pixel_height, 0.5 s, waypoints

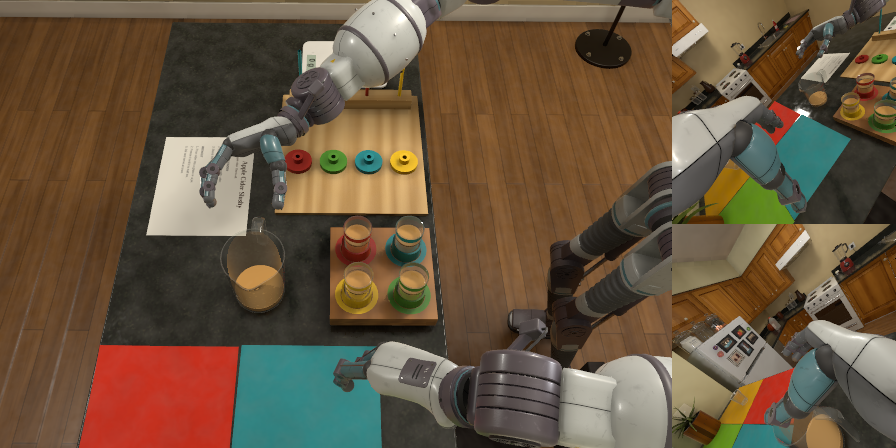R -156 883 622, -6 28 -96, -100 -5 5, 100, tips 22 -2 153, 30 118 155, 6 119 154. L 94 829 252, 1 100 1, 90 0 -43, 119, tips 21 14 152, 30 -130 154, 6 -130 154. Base. Camera 1125, 1 84 54, 100 -1 0

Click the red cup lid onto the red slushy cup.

R224151242556517524501t500499500i500501500m500500500 L399394296 B500500500
